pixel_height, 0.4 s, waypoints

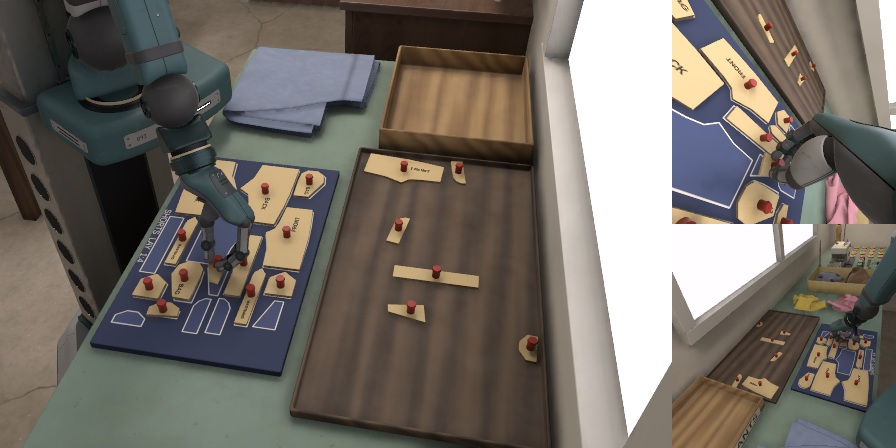R -174 689 682, -26 92 -29, 89 12 -43, 7, tips 15 35 125, 25 57 126, 7 57 125. Base. Camera 738, 0 67 74, 100 0 0

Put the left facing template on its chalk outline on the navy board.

R216263039500501500493t500502499i499498499m500500500 B500500500
